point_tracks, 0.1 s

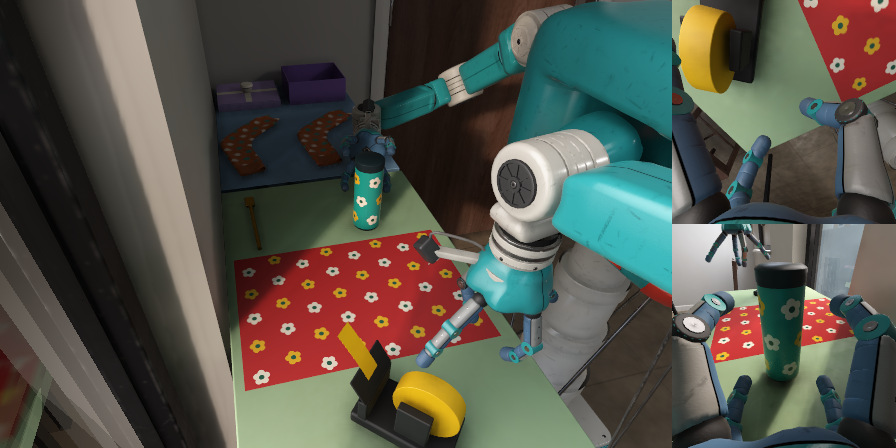R 61 -108 852, -5 64 -77, -71 52 48, 106, tips 0 -61 123, 58 0 124, 0 58 124, -58 0 124. L 178 125 496, -1 78 62, -47 -55 69, 41, tips 0 27 123, 96 0 108, 0 -27 123, -96 0 108. Camera 528, 1 -79 -62
0: (365.6, 139.4, 0.944)
1: (390.0, 149.8, 0.822)
2: (343.1, 186.6, 0.882)
3: (0.000, -0.061, 0.123)
4: (0.058, 0.000, 0.124)
5: (0.000, 0.058, 0.124)
6: (-0.058, 0.000, 0.124)
10: (517.0, 255.1, 0.421)
11: (470.6, 312.9, 0.517)
12: (508.5, 351.5, 0.475)
13: (0.000, 0.027, 0.123)
14: (0.096, 0.000, 0.108)
15: (0.000, -0.027, 0.123)
16: (-0.096, 0.000, 0.108)

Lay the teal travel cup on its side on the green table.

0: (366.7, 147.7, 0.919)
1: (391.2, 160.1, 0.797)
2: (343.9, 196.4, 0.857)
3: (0.000, -0.059, 0.123)
4: (0.056, 0.000, 0.124)
5: (0.000, 0.056, 0.124)
6: (-0.056, 0.000, 0.124)
10: (516.8, 255.2, 0.421)
11: (470.5, 312.9, 0.517)
12: (508.5, 351.6, 0.475)
13: (0.000, 0.028, 0.123)
14: (0.096, 0.000, 0.109)
15: (0.000, -0.028, 0.123)
